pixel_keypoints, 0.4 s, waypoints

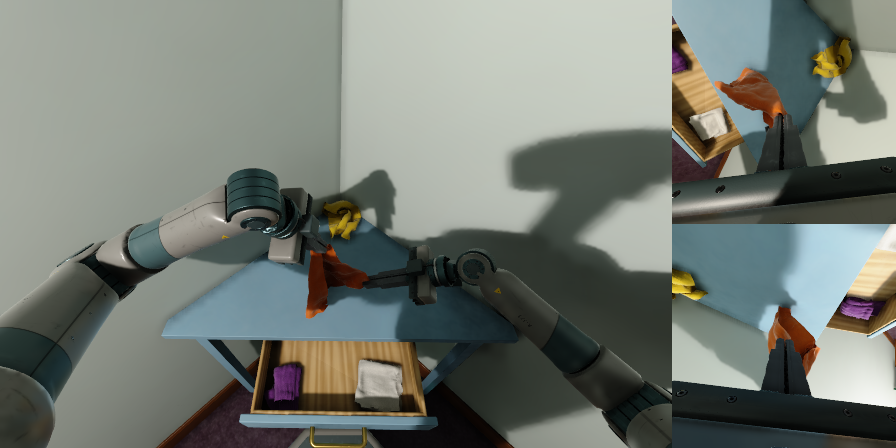R 85 151 741, -81 24 53, -15 80 -58, 2. L -35 50 632, 30 32 90, 10 -95 31, 2. Base. Head 0 49. Camera 1596, 0 -66 -75

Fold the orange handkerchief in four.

R579550417539566450539573457 L444507515470529509469539511 B500500500
